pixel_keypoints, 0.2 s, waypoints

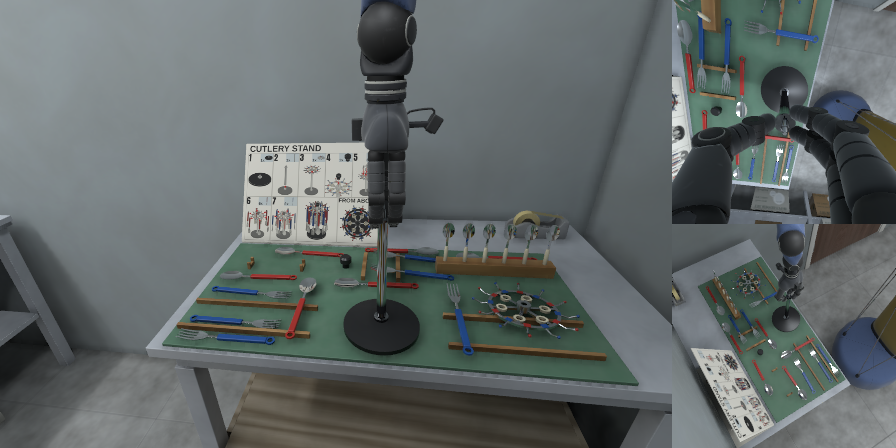R 80 -21 580, 5 90 44, -5 44 -90, 16, tips 0 -22 176, 15 16 178, -15 18 179. Base. Camera 504, -5 -89 -44

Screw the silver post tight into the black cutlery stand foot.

R547374502548477490544484516t500511496i500491497m500488496 B500500500
